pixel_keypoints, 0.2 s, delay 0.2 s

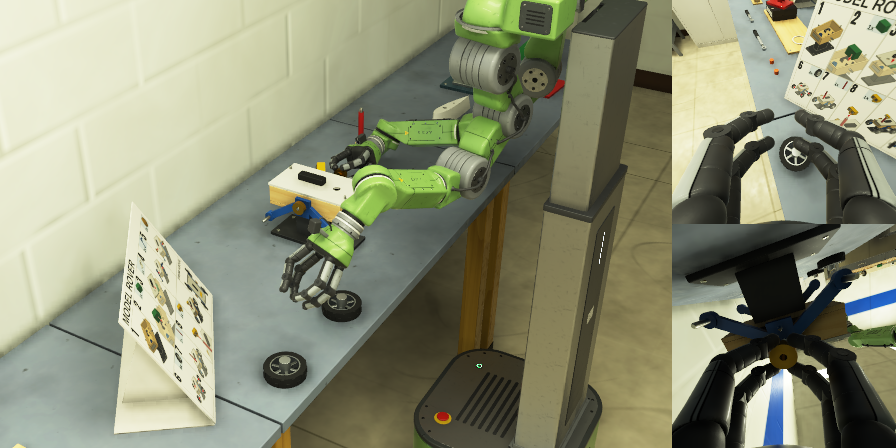R 15 -129 2416, -51 46 -73, 83 3 -56, 7, tips 19 -12 146, 18 11 146, -18 11 146, -18 -12 146. L -75 135 1820, -59 80 -8, -63 -41 66, 22, tips 18 19 147, 18 -19 146, -18 -19 147, -18 20 146. Base. Camera 1293, 0 -85 -53

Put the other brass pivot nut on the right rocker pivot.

R526397496499425495506425497t500503499i500495498m500496499r500505498 L497528500r500500500 B500500500
